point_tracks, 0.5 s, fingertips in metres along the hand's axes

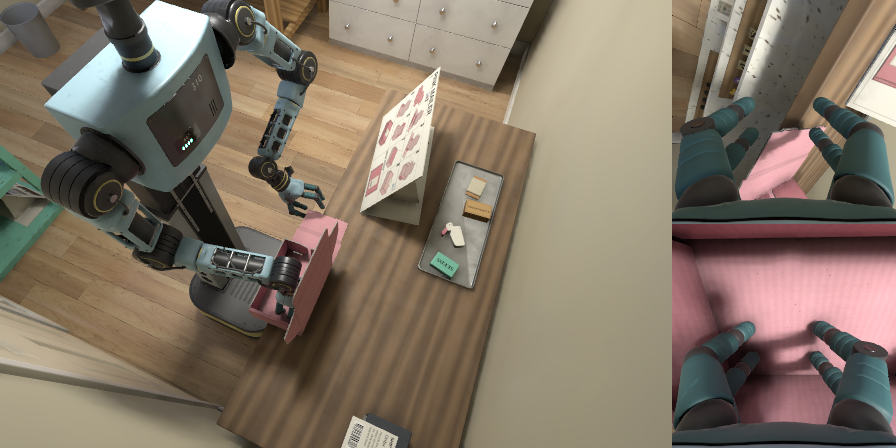R -119 220 1121, 0 46 89, 38 -82 43, 56, tips 19 -36 131, 19 36 131, -19 36 131, -19 -36 131. L -77 -57 1279, 62 47 63, 79 -40 -47, 57, tips 19 36 132, 19 -36 131, -19 -36 131, -19 36 131. Base. Camera 1113, 0 -46 -89
0: (289.0, 286.5, 1.014)
1: (287.6, 312.2, 1.104)
2: (298.8, 288.2, 1.137)
3 thumb: (0.019, -0.036, 0.131)
4 index: (0.019, 0.036, 0.131)
5 middle: (-0.019, 0.036, 0.131)
6 ring: (-0.019, -0.036, 0.131)
10: (285.9, 185.8, 1.203)
11: (320.5, 200.4, 1.261)
12: (302.7, 210.3, 1.297)
13 thumb: (0.019, 0.036, 0.132)
14 index: (0.019, -0.036, 0.131)
15 middle: (-0.019, -0.036, 0.131)
16 ring: (-0.019, 0.036, 0.131)
base: (0.000, 0.000, 0.000)

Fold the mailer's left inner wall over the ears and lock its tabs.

0: (289.4, 287.8, 1.026)
1: (287.2, 315.1, 1.113)
2: (300.0, 287.8, 1.151)
3 thumb: (0.018, -0.038, 0.131)
4 index: (0.019, 0.046, 0.132)
5 middle: (-0.019, 0.037, 0.131)
6 ring: (-0.019, -0.036, 0.132)
10: (294.6, 186.9, 1.185)
11: (328.6, 202.3, 1.244)
12: (310.6, 212.0, 1.278)
13 thumb: (0.019, 0.035, 0.132)
14 index: (0.019, -0.035, 0.131)
15 middle: (-0.019, -0.035, 0.131)
16 ring: (-0.019, 0.035, 0.131)
